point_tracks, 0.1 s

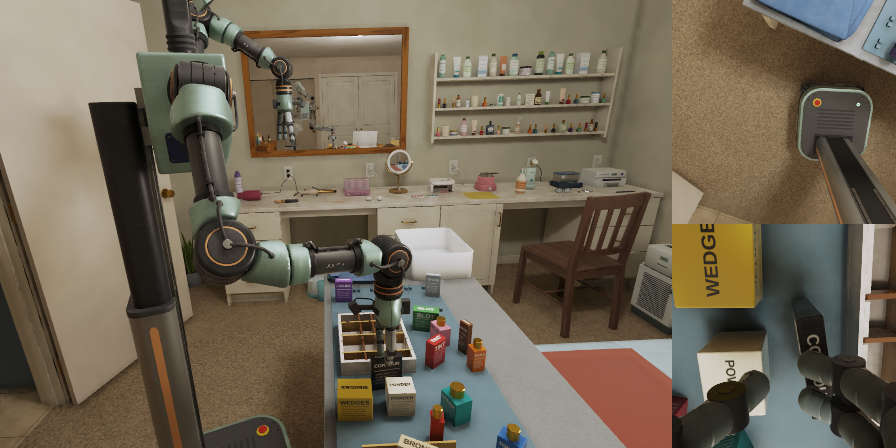R 113 286 795, 3 95 30, -3 -30 95, 16, tips 0 -17 146, 12 16 147, -12 16 147. L -182 -321 1333, 3 95 30, 37 27 -89, 126, tips 0 75 145, 12 -74 147, -12 -74 147. Base. Camera 633, -3 -95 -30
0: (387.0, 304.5, 0.759)
1: (387.6, 358.0, 0.778)
2: (384.9, 347.5, 0.812)
3: (0.000, -0.017, 0.146)
4: (0.012, 0.016, 0.147)
5: (-0.012, 0.016, 0.147)
10: (283.4, 101.8, 1.297)
11: (291.0, 137.2, 1.268)
12: (281.0, 135.1, 1.398)
13: (0.000, 0.075, 0.145)
14: (0.012, -0.074, 0.147)
15: (-0.012, -0.074, 0.147)
base: (0.000, 0.000, 0.000)

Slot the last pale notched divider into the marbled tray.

0: (386.1, 319.5, 0.710)
1: (386.7, 376.2, 0.729)
2: (384.0, 364.3, 0.763)
10: (283.5, 101.9, 1.297)
11: (291.1, 137.2, 1.268)
12: (281.1, 135.0, 1.398)
